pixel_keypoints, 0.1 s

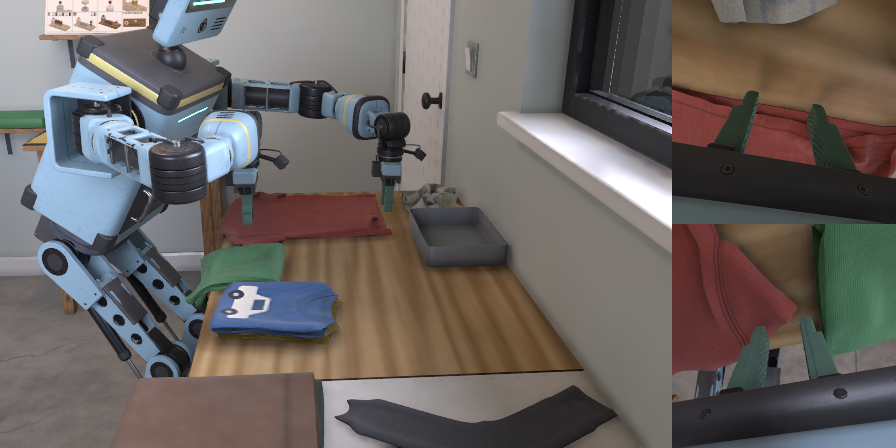R -201 -18 1491, 0 93 36, 5 36 -93, 30. L 134 -54 1729, -4 94 35, 6 35 -93, 47. Base. Camera 602, 0 -93 -36

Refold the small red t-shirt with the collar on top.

R409411500 L552393491551465494548454490 B500500500
